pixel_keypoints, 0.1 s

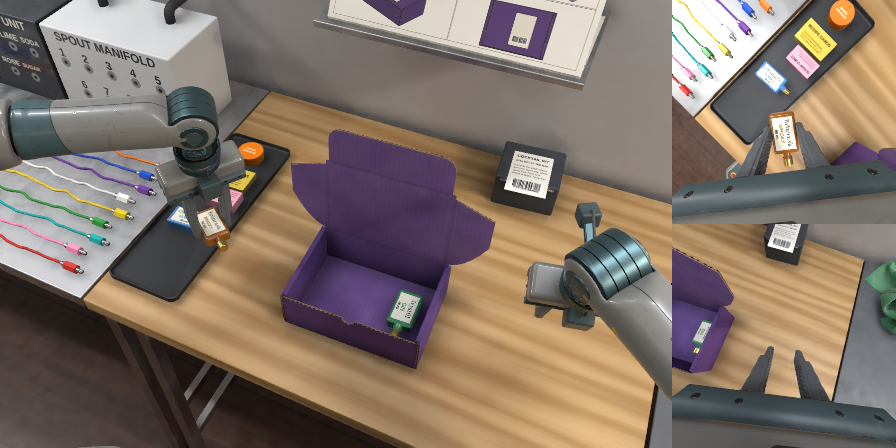R 323 128 928, 12 31 94, 97 16 -18, 38. L -218 0 1109, -5 57 82, 88 -36 32, 43. Base. Camera 1785, -2 -67 -74

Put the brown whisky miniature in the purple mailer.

R738604500 L400446474427508470393512485 B500500500
